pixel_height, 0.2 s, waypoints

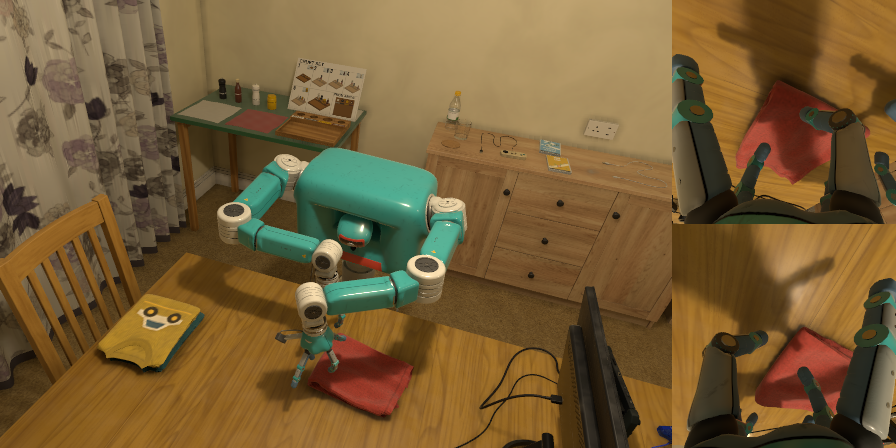R 48 978 948, 7 99 -11, 76 -13 -64, 50, tips 0 -32 123, 96 0 108, 0 32 123, -94 0 111. L 32 970 789, 16 99 0, -75 12 65, 50, tips 0 32 123, 96 0 108, 0 -32 123, -91 0 113. Base. Camera 1056, 4 56 83, 100 -7 0

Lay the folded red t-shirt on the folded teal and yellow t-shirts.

R331325069500505503501t500500500i500500500m500499500r497500497 L316361077500497500499t500500500i500500500m500500500r497500497
